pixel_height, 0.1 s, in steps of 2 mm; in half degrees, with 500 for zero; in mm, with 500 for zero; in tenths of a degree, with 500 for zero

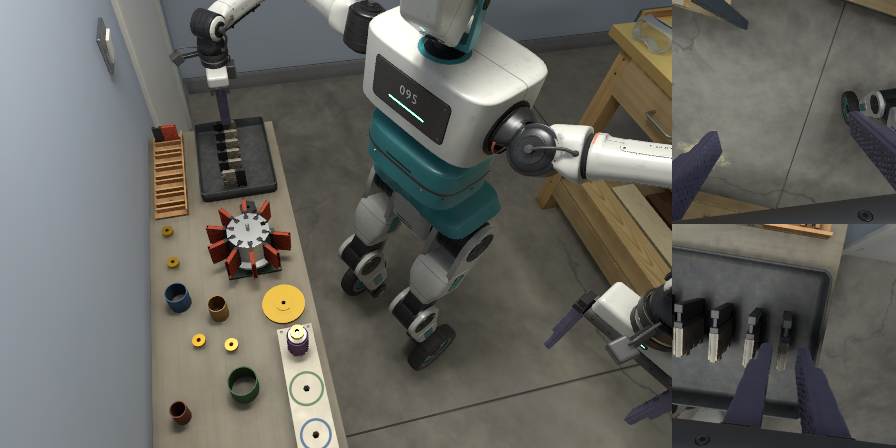R -262 867 994, 0 100 0, -24 0 97, 24. L 399 685 244, 0 100 0, -62 0 79, 128. Base. Camera 1812, 3 80 60, 100 -4 0

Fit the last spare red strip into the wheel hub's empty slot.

R206111481500500500500 L592375564 B500500500
